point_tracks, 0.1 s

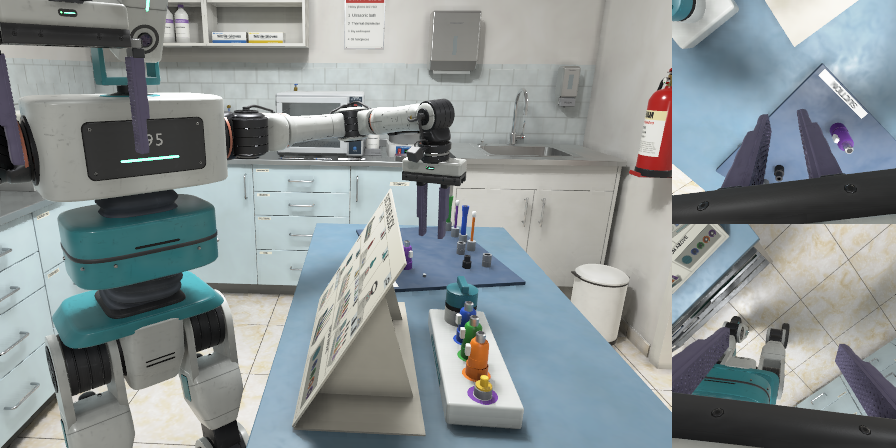R -311 -93 592, -1 95 30, -79 18 -59, 128. L 217 16 1087, 4 93 36, -86 -14 48, 33. Base. Camera 495, 1 -95 -30
0: (66.9, 43.3, 0.556)
1: (143.8, 142.5, 0.636)
2: (11.2, 153.0, 0.548)
10: (432.5, 178.6, 1.044)
11: (419.9, 228.2, 1.100)
12: (442.4, 231.7, 1.075)
base: (0.000, 0.000, 0.000)

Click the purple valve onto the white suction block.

0: (66.9, 43.4, 0.556)
1: (143.8, 142.6, 0.636)
2: (11.1, 153.0, 0.548)
10: (423.5, 174.2, 1.090)
11: (411.2, 221.5, 1.148)
12: (432.8, 224.7, 1.125)
